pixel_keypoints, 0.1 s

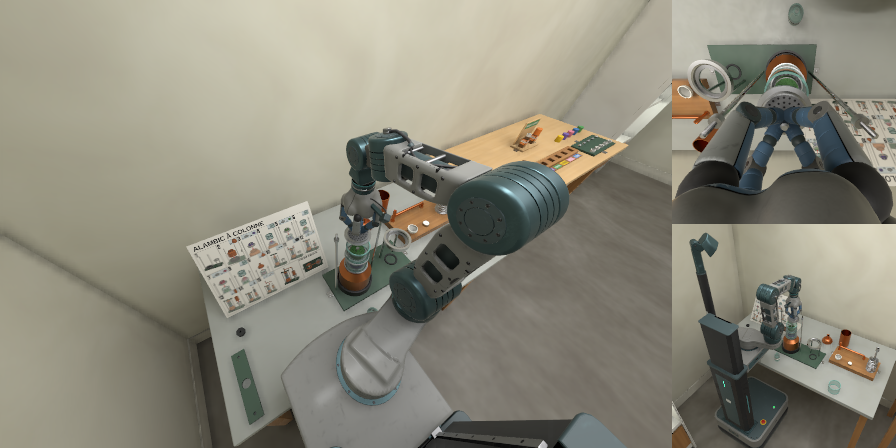R 69 13 687, 1 66 75, -97 -19 17, 5, tips 0 -11 157, 12 0 157, 0 13 157, -12 0 157. Base. Camera 837, 0 -67 -75

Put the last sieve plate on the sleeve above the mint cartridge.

R525474510524516509519515506t500529479i460500466m500458465r541500465 B500500500
